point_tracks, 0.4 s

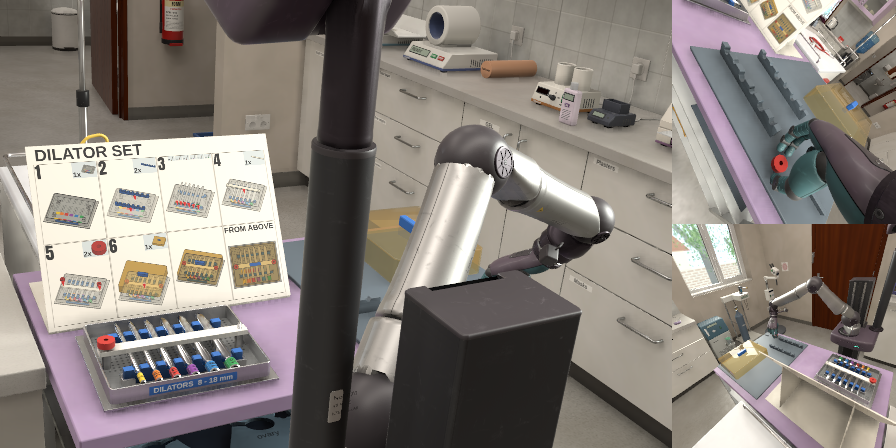R 289 160 1459, -8 93 36, -84 -26 47, 33, tips 14 23 125, 24 71 125, 6 71 125, -10 41 66, -22 39 60. Base. Camera 679, 8 -93 -36
0: (510.9, 251.4, 1.415)
1: (514.4, 318.9, 1.446)
2: (486.0, 309.5, 1.471)
3: (0.014, 0.023, 0.125)
4: (0.024, 0.071, 0.125)
5: (0.006, 0.071, 0.125)
6: (-0.010, 0.041, 0.066)
7: (-0.022, 0.039, 0.060)
base: (0.000, 0.000, 0.000)

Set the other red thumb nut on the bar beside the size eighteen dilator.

0: (510.9, 251.5, 1.415)
1: (511.0, 317.8, 1.449)
2: (489.3, 310.6, 1.468)
3: (0.015, 0.030, 0.124)
4: (0.024, 0.063, 0.125)
5: (0.006, 0.065, 0.125)
7: (-0.021, 0.039, 0.059)
